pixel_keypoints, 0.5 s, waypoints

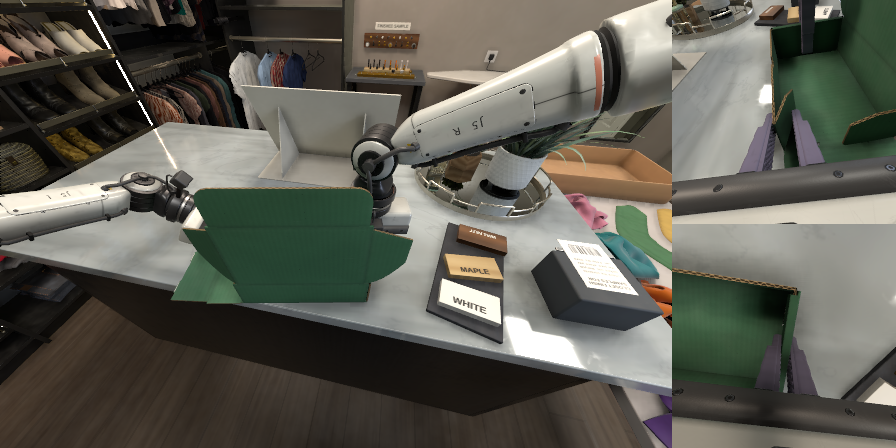R 57 86 496, 0 71 70, 100 0 1, 9. L -154 36 540, 85 37 38, 1 70 -71, 24. Base. Head 0 45. Camera 434, 0 -71 -70

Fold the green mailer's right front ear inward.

R531500502521558501530558501 L381492500431534496435509504 B500500500
